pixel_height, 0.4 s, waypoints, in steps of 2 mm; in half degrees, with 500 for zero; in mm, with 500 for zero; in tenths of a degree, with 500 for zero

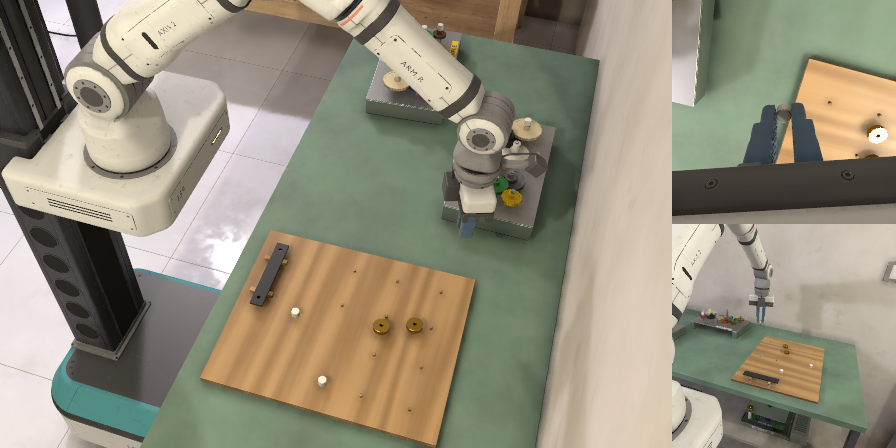R 209 932 790, 0 100 0, 4 0 -100, 12. Base. Camera 1893, 0 76 65, 100 0 0

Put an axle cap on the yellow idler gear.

R501185486500499500488
